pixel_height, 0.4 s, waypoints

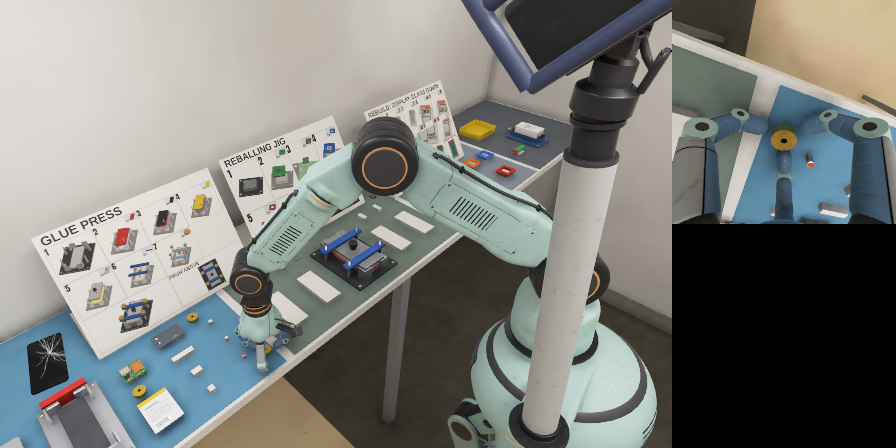R -171 838 645, 1 100 0, -82 1 -57, 40, tips 0 -28 133, 24 14 133, -24 14 132. Base. Camera 839, -1 59 80, 100 1 0

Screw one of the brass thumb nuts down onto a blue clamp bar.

R265352001500500500485t500507500i493496500m507495500 B500500500
